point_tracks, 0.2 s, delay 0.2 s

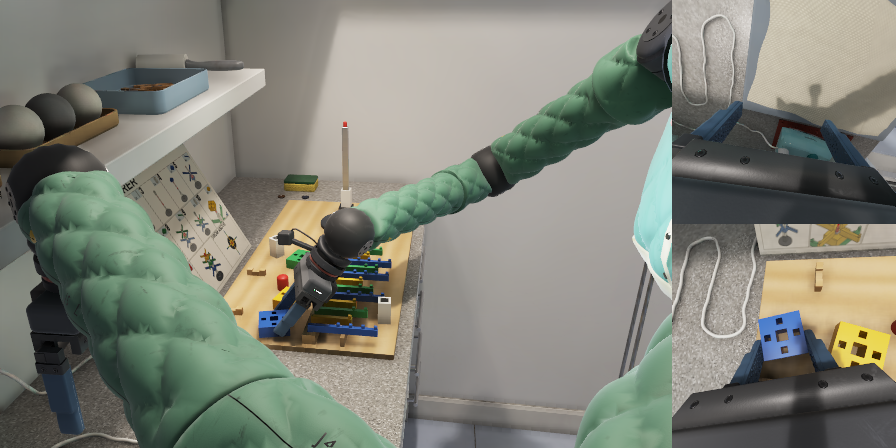R -100 174 1130, -59 76 27, -10 -40 91, 55. L -243 163 639, 2 92 40, -14 40 -91, 110. Base. Camera 642, -2 -92 -40
0: (318.9, 269.3, 1.099)
1: (280.9, 329.2, 1.096)
2: (280.2, 307.1, 1.165)
10: (78.6, 278.0, 0.591)
11: (67.0, 423.6, 0.580)
12: (127.9, 344.1, 0.698)
base: (0.000, 0.000, 0.000)

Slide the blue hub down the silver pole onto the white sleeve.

0: (324.5, 239.8, 1.099)
1: (285.9, 297.7, 1.101)
2: (285.6, 280.3, 1.161)
10: (78.5, 278.1, 0.591)
11: (66.8, 423.7, 0.580)
12: (127.8, 344.2, 0.698)
